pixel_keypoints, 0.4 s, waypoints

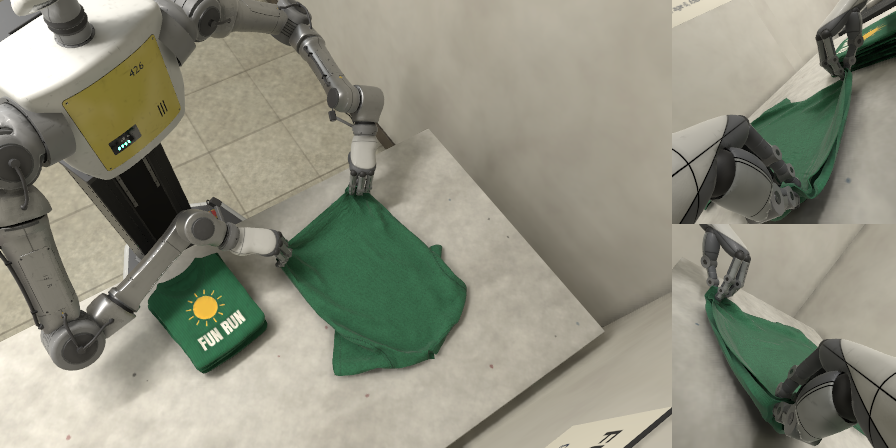R -147 76 1208, 24 45 86, 97 -8 -23, 0, tips 20 56 130, 25 65 137, 5 58 134, -11 54 132. L 53 -96 1304, -5 69 72, -1 -73 69, 0, tips 17 -43 135, 26 -57 136, 5 -53 136, -12 -51 132. Base. Camera 1165, 3 -46 -89

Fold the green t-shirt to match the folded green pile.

R419511520433542518441540519t502524485i495472487m501492495r500501500 L517394518513441517513449517t506459477i494525488m500514492r500500500
